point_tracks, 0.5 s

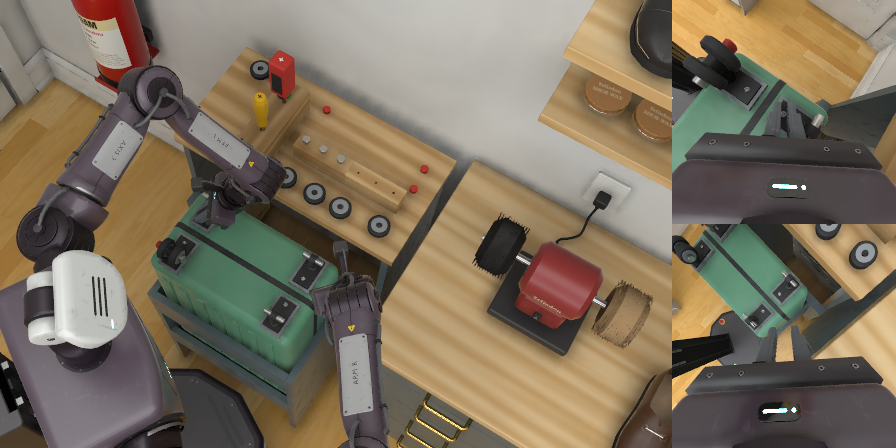R -10 133 1557, -23 2 97, 94 -26 22, 20. L -302 -20 1791, -60 31 73, 3 -91 41, 8. Base. Camera 2448, 3 -41 -91
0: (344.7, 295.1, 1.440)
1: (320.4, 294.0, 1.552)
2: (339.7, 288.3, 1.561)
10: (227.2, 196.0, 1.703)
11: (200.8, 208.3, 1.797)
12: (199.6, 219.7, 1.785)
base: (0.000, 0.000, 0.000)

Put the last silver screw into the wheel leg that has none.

0: (344.7, 295.0, 1.440)
1: (320.4, 293.9, 1.552)
2: (339.7, 288.2, 1.561)
10: (227.8, 198.0, 1.711)
11: (201.4, 211.9, 1.804)
12: (200.6, 219.9, 1.796)
